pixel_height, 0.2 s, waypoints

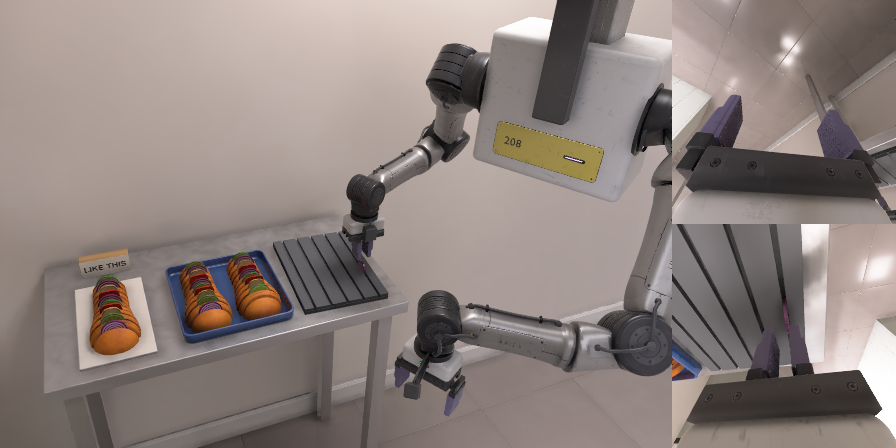R 97 841 1257, 0 100 -1, 93 0 37, 17. L 197 811 755, 0 100 0, -79 0 62, 94. Camera 917, 2 52 85, 100 -4 0

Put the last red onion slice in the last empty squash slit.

R362251072500504500500 L425390106500500500500
